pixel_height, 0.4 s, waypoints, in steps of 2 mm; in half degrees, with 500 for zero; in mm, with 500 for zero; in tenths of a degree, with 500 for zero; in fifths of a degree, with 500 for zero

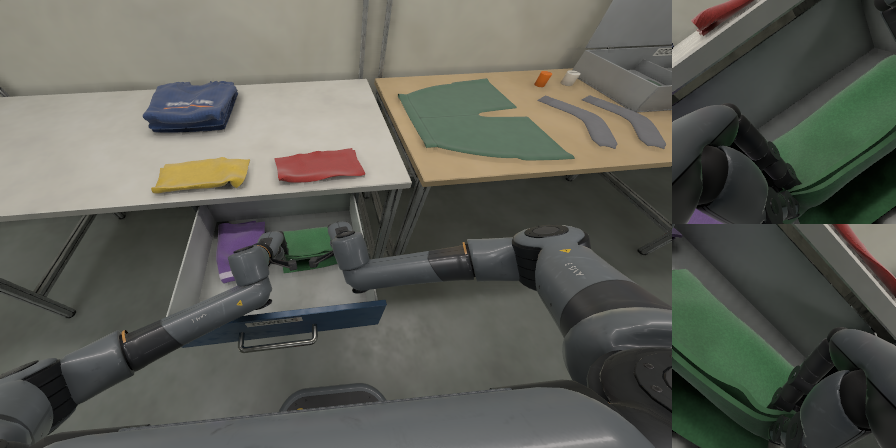R 7 659 425, 6 99 13, -20 -11 97, 0, tips 13 36 123, 24 49 124, 6 56 126, -13 48 121. L -160 662 398, 11 99 13, 6 12 -99, 0, tips 14 -37 123, 24 -50 125, 6 -50 126, -13 -47 121. Base. Head -5 52. Camera 1365, 0 79 61, 100 0 0

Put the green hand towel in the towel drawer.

R338245353487501498500t510542477i498476487m500483491r500500500 L283254351487501498500t509459477i498525487m500516491r500500500 B500500500
